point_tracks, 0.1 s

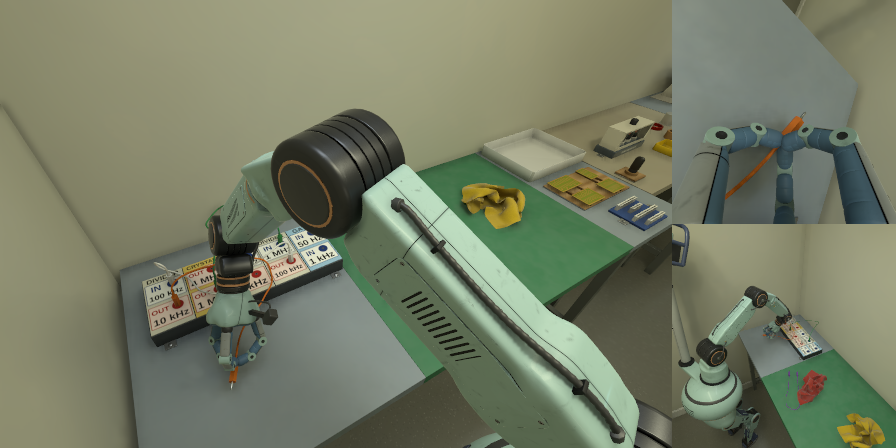R -192 269 640, -2 100 9, -87 3 -50, 1, tips 0 -10 132, 5 3 129, -8 6 132. Base. Camera 671, 1 -75 -66
0: (232.6, 303.6, 0.629)
1: (239.0, 364.1, 0.645)
2: (227.7, 366.7, 0.635)
3: (0.000, -0.010, 0.132)
4: (0.005, 0.003, 0.129)
5: (-0.008, 0.006, 0.132)
base: (0.000, 0.000, 0.000)

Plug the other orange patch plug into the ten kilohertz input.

0: (232.2, 302.2, 0.626)
1: (238.4, 363.0, 0.642)
2: (227.6, 365.6, 0.632)
3: (0.000, -0.003, 0.128)
4: (0.000, 0.001, 0.126)
5: (0.001, 0.000, 0.126)
